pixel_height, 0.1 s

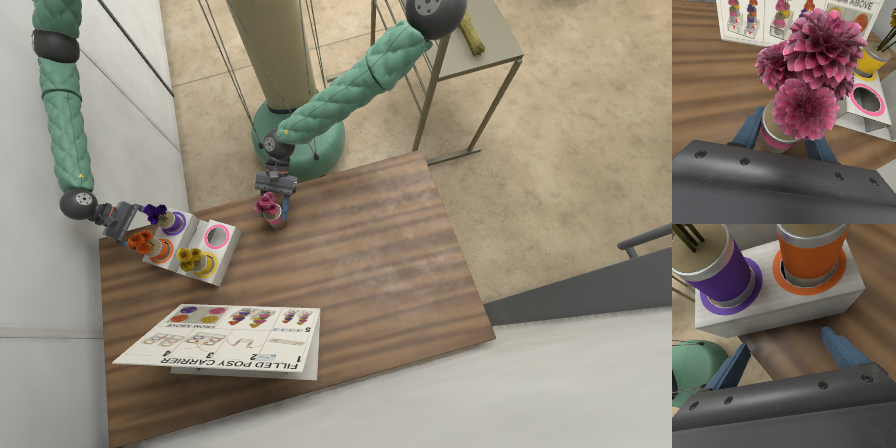R -662 1038 325, 60 77 -19, -30 0 -95, 100. L -257 980 357, -18 59 -79, -98 0 21, 53. Base. Camera 1059, -7 95 31, 100 7 0

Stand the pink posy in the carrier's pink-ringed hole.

R151233021 L273213081500500500491 B500500500
